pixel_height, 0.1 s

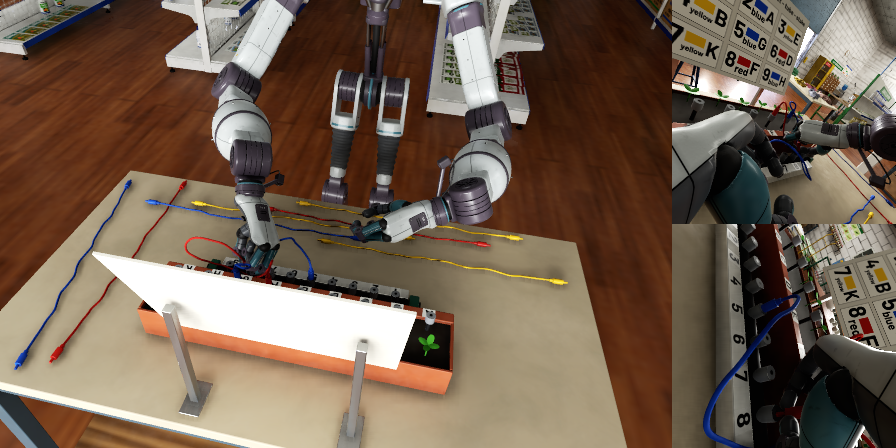R -172 801 737, -40 87 -29, 56 -2 -83, 0, tips 20 40 132, 29 65 134, 9 56 79. L 82 716 824, -76 43 48, 53 -1 85, 12, tips 24 -35 134, 26 -81 135, 9 -54 93. Base. Camera 861, 3 66 75, 100 -4 0

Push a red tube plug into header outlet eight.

R245272048500500500501t506515495i502486493m500500500 L358220143500500500501t500500500i500500500m500500500 B500500500
